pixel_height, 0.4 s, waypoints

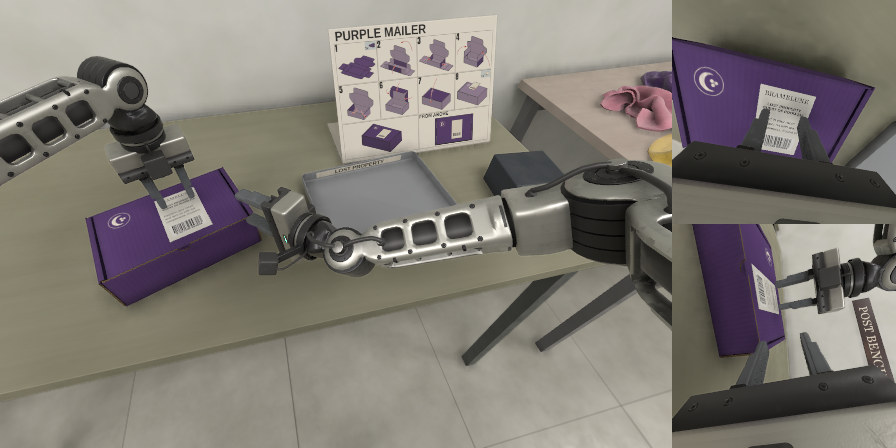R -148 390 365, -81 17 57, -14 -99 10, 45. L -299 407 413, 0 100 0, 83 0 55, 40. Base. Head 0 50. Camera 516, 0 76 65, 100 0 0

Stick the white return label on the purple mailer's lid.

R278192137500487500515 L179205098500500500500 B500500500
